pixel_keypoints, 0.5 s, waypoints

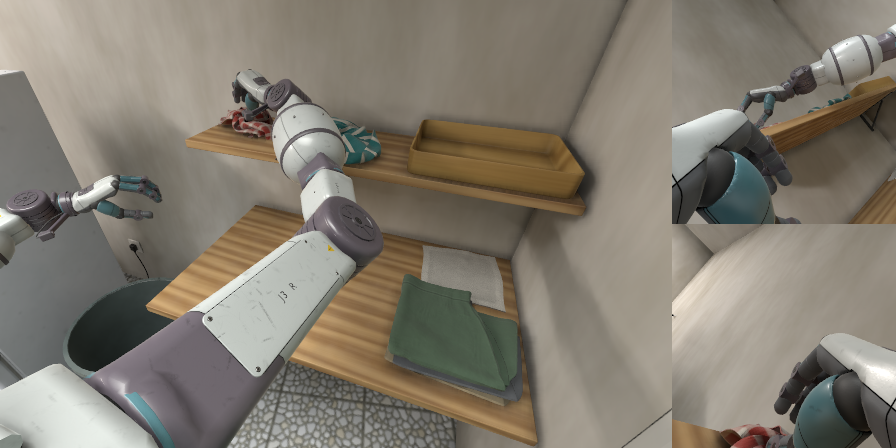R -278 -356 948, -48 18 86, -37 -93 -2, 24, tips 22 36 153, 30 81 155, 6 81 155. L -523 -52 891, 72 28 63, -54 80 25, 37, tips 21 -29 153, 30 -87 155, 6 -87 155. Base. Camera 1504, 2 -82 -57

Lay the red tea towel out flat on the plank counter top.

R417290502409331502405316502t500505500i500492500m500492499 L264449500t500500500i500500500m500501500 B500500500
